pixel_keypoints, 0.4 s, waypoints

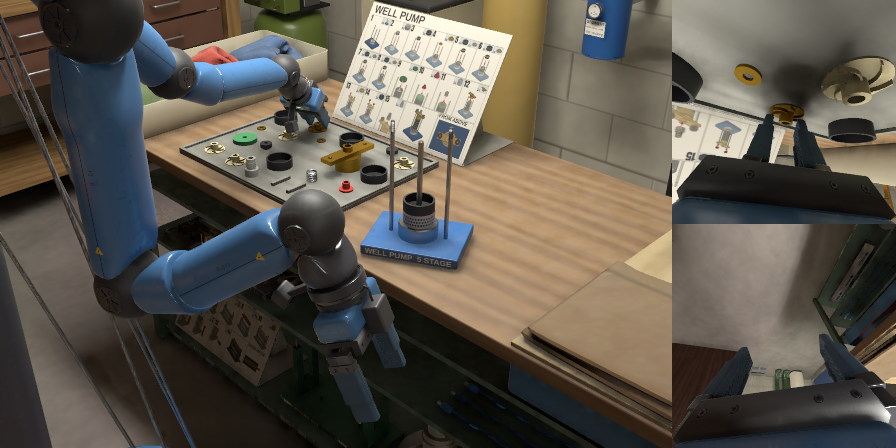R 52 193 1006, 36 87 34, 35 -46 81, 94. L -43 -253 2009, 32 36 88, -89 -21 41, 30. Base. Camera 794, -2 -87 -49

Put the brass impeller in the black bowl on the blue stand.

R507611499 L463306500475341498487344502 B500500500
